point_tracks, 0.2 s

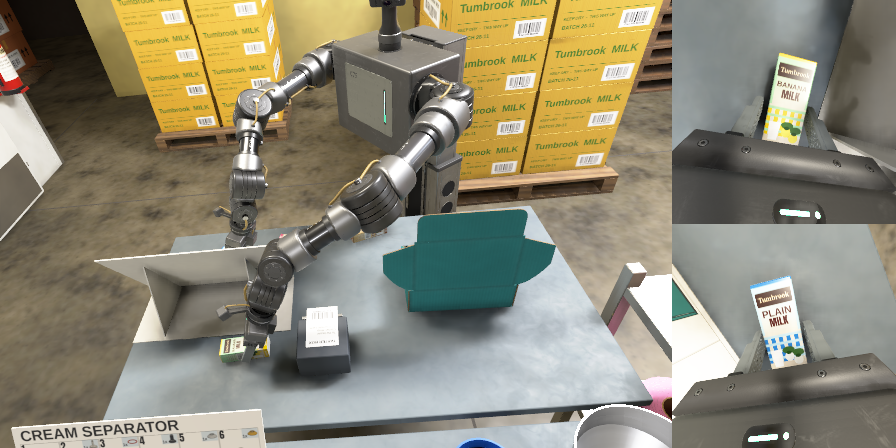R -298 97 1316, -21 70 69, 28 -63 73, 52. L -218 302 1054, -33 75 56, -9 -62 78, 56. Base. Camera 1685, -9 -77 -63
0: (240.5, 227.5, 1.233)
1: (233.0, 262.5, 1.289)
2: (243.3, 246.6, 1.342)
10: (257.9, 314.3, 0.986)
11: (247.6, 332.4, 1.083)
12: (245.5, 358.5, 1.024)
base: (0.000, 0.000, 0.000)

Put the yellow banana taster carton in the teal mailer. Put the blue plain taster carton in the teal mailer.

0: (240.5, 227.3, 1.233)
1: (233.1, 262.1, 1.290)
2: (243.2, 246.6, 1.340)
10: (257.7, 314.2, 0.985)
11: (247.4, 332.8, 1.081)
12: (245.3, 357.6, 1.025)
